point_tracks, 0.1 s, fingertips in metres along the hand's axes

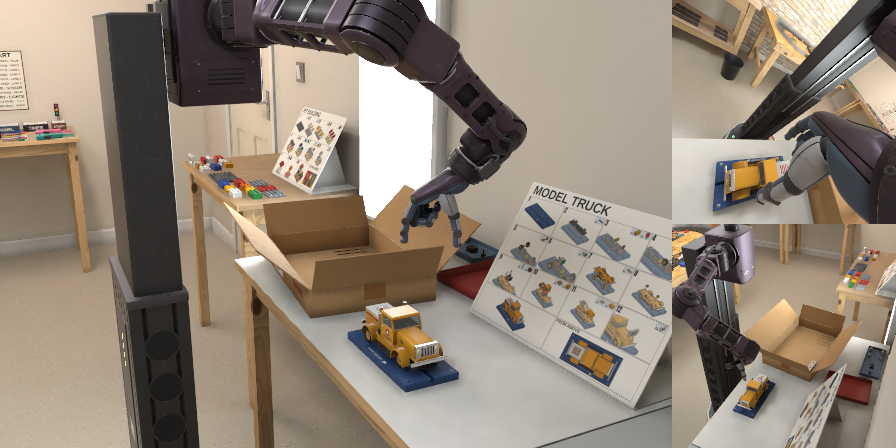R 150 24 1076, 1 96 28, -96 -6 26, 49, tips 12 -2 105, 12 81 105, 5 36 63, -8 34 56, -18 33 50. Base. Camera 575, -1 -96 -28
0: (431.5, 163.7, 1.042)
1: (451.0, 239.4, 1.067)
2: (408.0, 236.4, 1.084)
3 thumb: (0.012, -0.002, 0.105)
4 index: (0.012, 0.081, 0.105)
5 middle: (0.005, 0.036, 0.063)
6 ring: (-0.008, 0.034, 0.056)
7 little: (-0.018, 0.033, 0.050)
base: (0.000, 0.000, 0.000)

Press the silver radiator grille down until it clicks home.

done
